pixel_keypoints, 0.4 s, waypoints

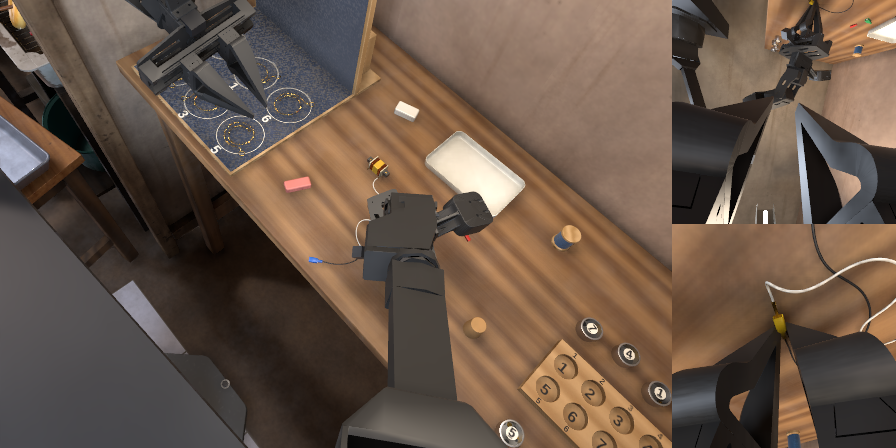R 89 62 679, 5 36 93, -36 -86 35, 6. L -96 -141 534, 69 73 5, 68 -66 32, 20. Camera 636, 10 -45 -89

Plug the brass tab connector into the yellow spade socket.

R577511504571561505565543502 L345204502429303501404333500
